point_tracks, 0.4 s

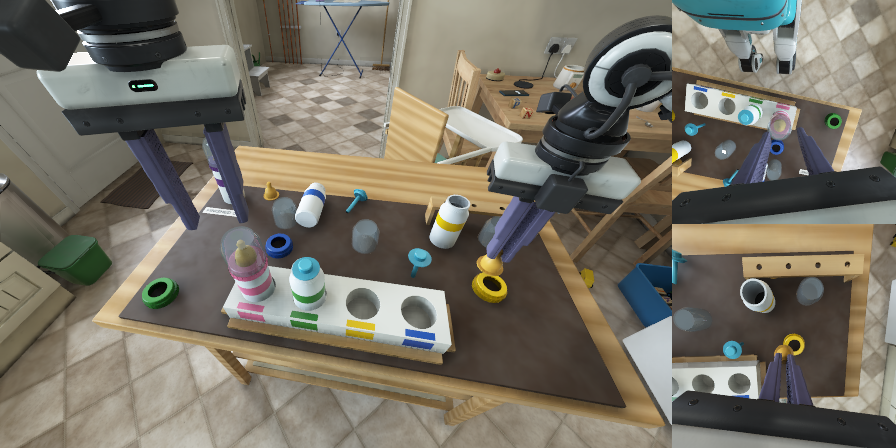R 259 42 412, 1 70 72, 94 23 -24, 10. L -146 -13 318, 1 70 72, -98 15 -13, 48. Base. Head 0 46. Camera 1309, 0 -70 -72
0: (542.5, 189.2, 0.326)
1: (489.5, 247.0, 0.415)
2: (510.1, 251.8, 0.408)
10: (169.7, 113.7, 0.232)
11: (185.7, 216.1, 0.314)
12: (244.0, 208.2, 0.323)
base: (0.000, 0.000, 0.000)
head: (0.002, 0.798)

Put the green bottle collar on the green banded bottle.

0: (477.6, 172.5, 0.295)
1: (438.1, 239.6, 0.383)
2: (452.4, 243.1, 0.378)
10: (85.6, 139.7, 0.259)
11: (114.9, 230.9, 0.336)
12: (178.7, 218.0, 0.353)
